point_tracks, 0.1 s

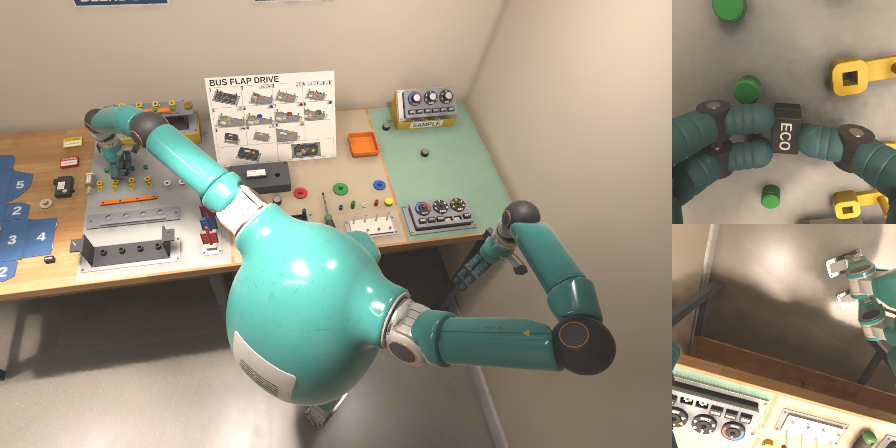R 370 115 1127, -8 55 83, -83 42 -36, 126, tips 0 -75 146, 12 74 147, -12 74 147. L -714 -175 1497, -8 54 84, 1 84 -54, 12, tips 0 16 129, 12 -13 130, -12 -14 130. Base. Camera 1217, 8 -55 -83
0: (499.3, 244.2, 1.028)
1: (501.1, 255.5, 1.153)
2: (460.0, 282.0, 1.101)
3: (0.000, -0.075, 0.146)
4: (0.012, 0.074, 0.147)
5: (-0.012, 0.074, 0.147)
10: (110.8, 146.7, 1.397)
11: (121.9, 174.7, 1.489)
12: (124.2, 167.4, 1.506)
13: (0.000, 0.016, 0.129)
14: (0.012, -0.013, 0.130)
15: (-0.012, -0.014, 0.130)
base: (0.000, 0.000, 0.000)

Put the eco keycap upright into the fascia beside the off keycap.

0: (499.3, 244.2, 1.028)
1: (501.1, 255.6, 1.154)
2: (460.0, 282.0, 1.101)
10: (110.2, 142.3, 1.382)
11: (121.8, 169.4, 1.477)
12: (123.5, 164.8, 1.488)
13: (0.000, 0.011, 0.127)
14: (0.012, -0.010, 0.129)
15: (-0.012, -0.010, 0.129)
